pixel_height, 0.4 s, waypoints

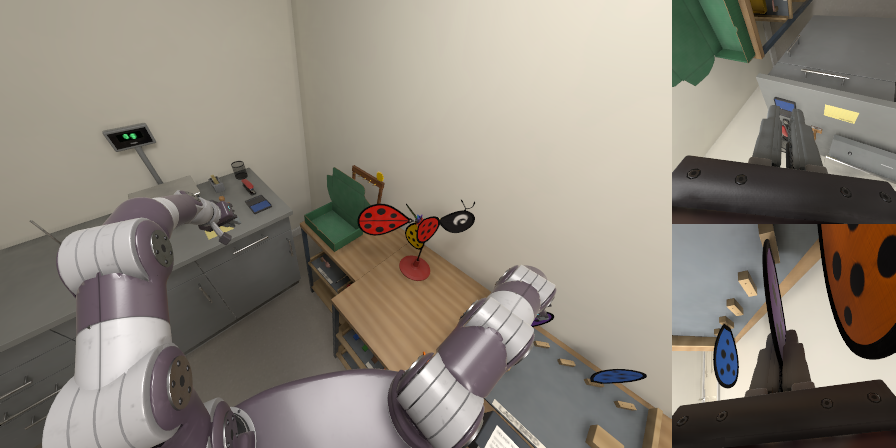R 735 793 353, 70 70 -13, 19 -1 98, 7. L -343 515 548, 9 79 61, -89 34 -32, 12. Base. Camera 937, 0 69 72, 100 0 0

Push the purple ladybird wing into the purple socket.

R542312157500500500493 L233221421 B500500500
